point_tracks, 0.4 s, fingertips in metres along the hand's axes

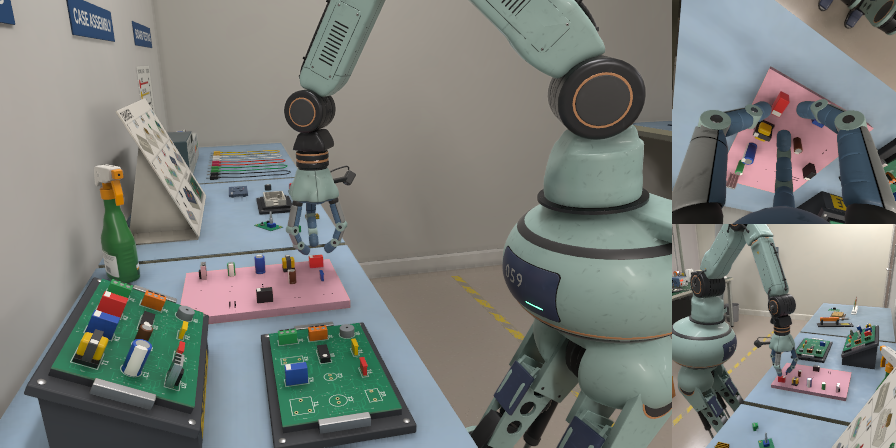R -38 39 988, 3 95 30, 19 29 -94, 33, tips 0 -25 147, 21 12 146, -21 12 146. Base. Camera 400, -3 -95 -31
0: (312.4, 181.8, 0.952)
1: (312.8, 238.7, 1.013)
2: (317.1, 247.9, 0.963)
3 thumb: (0.000, -0.025, 0.147)
4 index: (0.021, 0.012, 0.146)
5 middle: (-0.021, 0.012, 0.146)
base: (0.000, 0.000, 0.000)

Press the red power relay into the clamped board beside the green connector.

0: (312.6, 191.0, 0.957)
1: (313.0, 247.1, 1.018)
2: (317.4, 256.6, 0.968)
4 index: (0.021, 0.012, 0.147)
